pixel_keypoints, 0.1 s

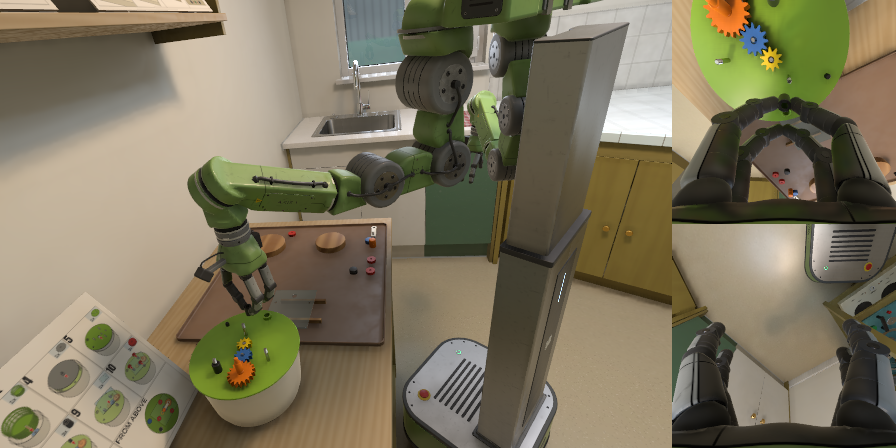R 535 -197 1364, 12 86 49, -71 42 -57, 126, tips 18 -74 147, 18 74 147, -18 74 147, -18 -74 147. L -162 153 711, 12 86 50, -80 -21 56, 9, tips 18 13 146, 18 -13 146, -18 -7 146, -18 5 146. Base. Camera 647, -12 -86 -49

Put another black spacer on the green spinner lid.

R640376500i500500500m500500500r500500500 L412559434423632438431639443t500493496i500511495m500510495r500488494 B500500500
